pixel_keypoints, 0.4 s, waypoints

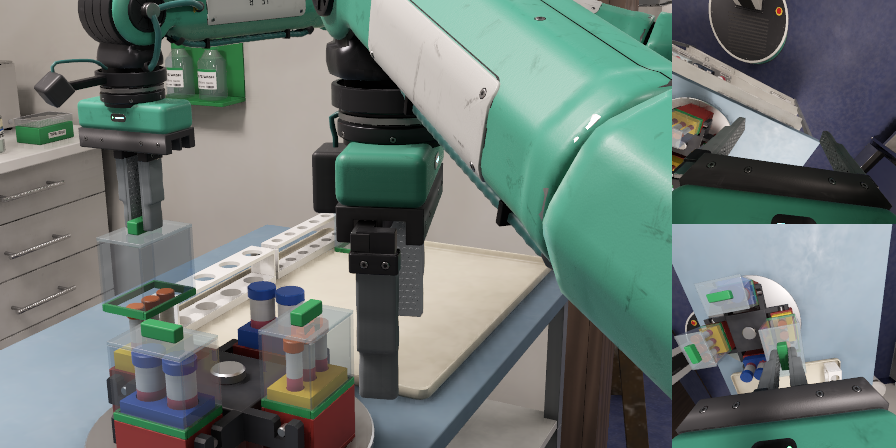R -198 -8 958, 2 96 28, -88 -11 46, 13. L 35 65 560, 2 96 28, -20 28 -94, 110. Base. Camera 1354, -2 -96 -28

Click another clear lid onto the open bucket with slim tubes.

R301377512319547515303543509 L557368500 B500500500
